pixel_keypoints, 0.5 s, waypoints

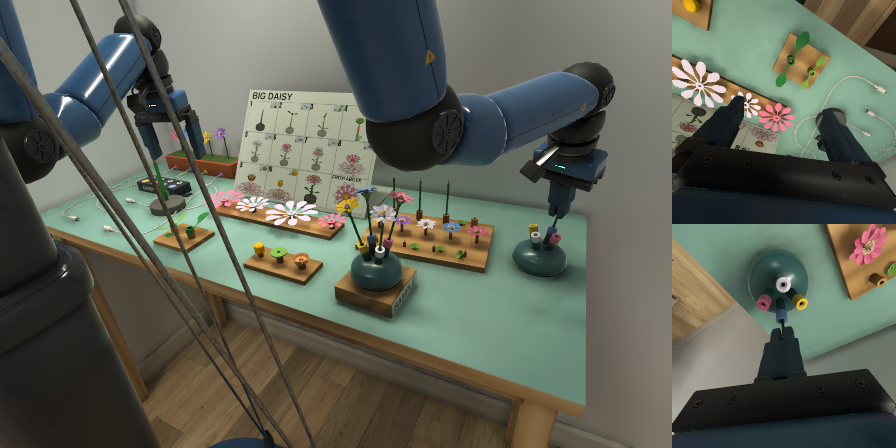R 399 -28 701, 23 72 65, -65 -38 65, 3. L -335 -152 830, 9 82 57, -98 -4 21, 94. Base. Camera 455, -7 -87 -48

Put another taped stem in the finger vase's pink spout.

R732388497734480486708467508 L322307501318392501366391500 B500500500
